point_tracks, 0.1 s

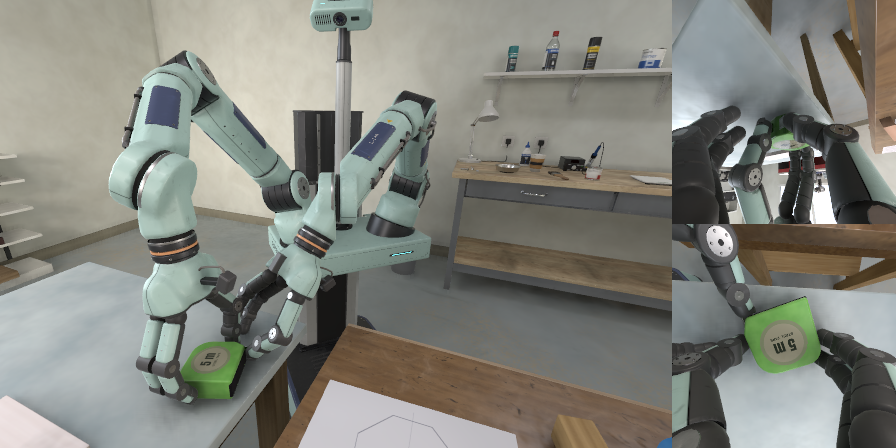R -197 211 485, 11 95 29, -39 31 -87, 83, tips 0 -56 177, 15 50 178, -15 50 178. L -136 197 524, -50 86 -6, 58 28 -77, 54, tips 0 10 177, 15 -67 178, -15 -66 178. Camera 395, 1 -94 -34
0: (186.4, 291.3, 0.451)
1: (228.8, 340.0, 0.530)
2: (178.1, 386.8, 0.441)
3: (0.000, -0.056, 0.177)
4: (0.015, 0.050, 0.178)
5: (-0.015, 0.050, 0.178)
10: (289.5, 278.8, 0.531)
11: (261.3, 355.9, 0.495)
12: (244.4, 330.4, 0.552)
13: (0.000, 0.010, 0.177)
14: (0.015, -0.067, 0.178)
15: (-0.015, -0.066, 0.178)

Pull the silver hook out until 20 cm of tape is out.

0: (186.5, 291.3, 0.451)
1: (225.9, 342.8, 0.524)
2: (182.6, 382.8, 0.447)
3: (0.000, -0.048, 0.176)
4: (0.015, 0.043, 0.178)
5: (-0.015, 0.043, 0.177)
10: (288.0, 276.9, 0.537)
11: (259.0, 351.7, 0.504)
12: (244.2, 328.5, 0.557)
13: (0.000, 0.009, 0.177)
14: (0.015, -0.061, 0.178)
15: (-0.015, -0.060, 0.178)
